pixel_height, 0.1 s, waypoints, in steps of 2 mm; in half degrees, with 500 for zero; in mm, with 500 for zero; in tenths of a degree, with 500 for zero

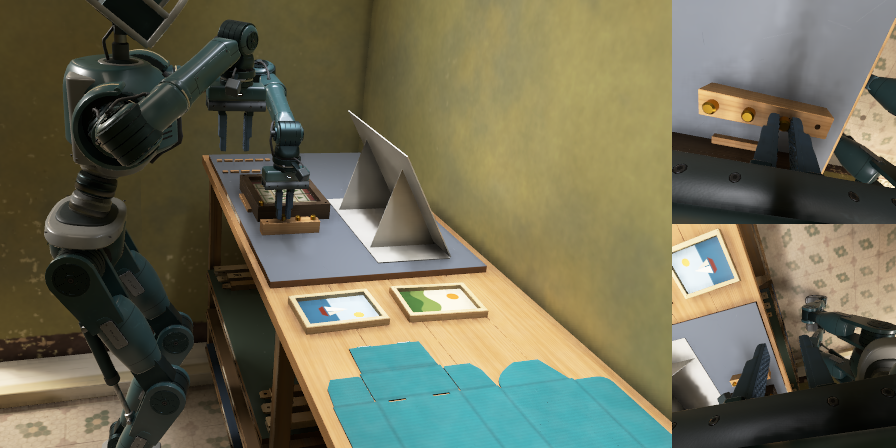R -170 403 1344, -1 100 1, -96 0 -28, 35. L -79 661 1633, 0 100 0, -95 0 -31, 13. Base. Camera 1590, 3 38 92, 100 -8 0

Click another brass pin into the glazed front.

R234143593 L285197485500500499487 B500499500
